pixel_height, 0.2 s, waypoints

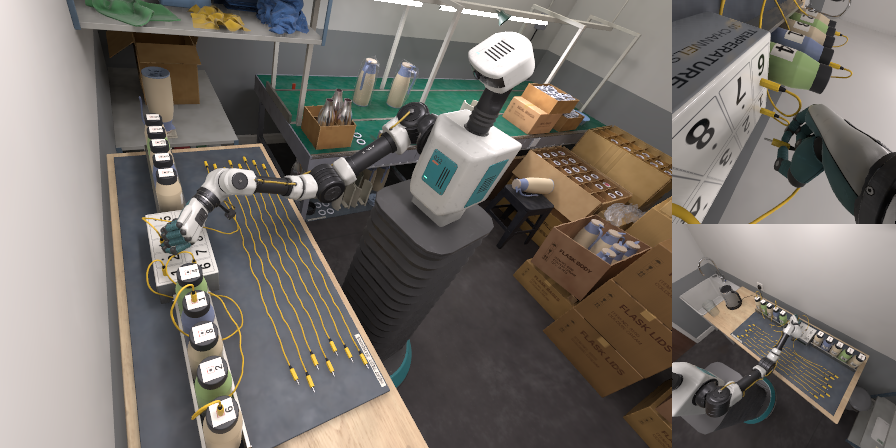R -299 709 574, -84 41 -35, 38 0 -92, 0, tips 17 35 107, 19 56 108, 7 45 63, -10 43 56, -22 41 51. Base. Camera 870, 15 68 71, 98 -21 0

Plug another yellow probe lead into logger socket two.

R157247149497499500499t501507497i501494496m500500501r500500500l501499501 B500500500
